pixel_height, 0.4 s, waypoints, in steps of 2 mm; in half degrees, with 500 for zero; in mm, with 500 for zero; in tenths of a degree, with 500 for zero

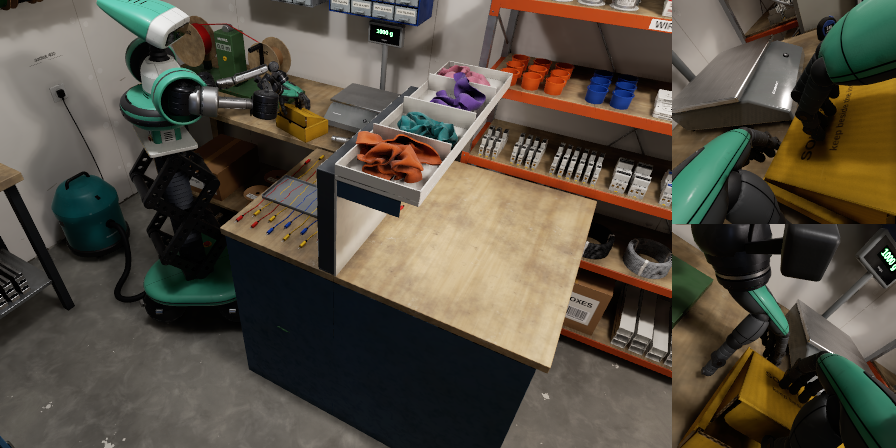R -201 1019 2112, 15 98 12, 73 -19 66, 56, tips 15 12 124, 21 81 125, 4 84 124, -13 79 121, -27 79 109. L -189 1063 2199, 0 97 -25, -100 0 3, 96, tips 15 12 123, 21 -106 124, 4 -106 126, -13 -106 122, -28 -103 103. Base. Camera 1982, 1 63 78, 100 -1 0

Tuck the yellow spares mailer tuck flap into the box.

R291109479499500502497t500501500i500499500m500498501r500500500l500500500 L295108459500500500500t500500501i500499500m500500500r500500500l500499499 B500500500
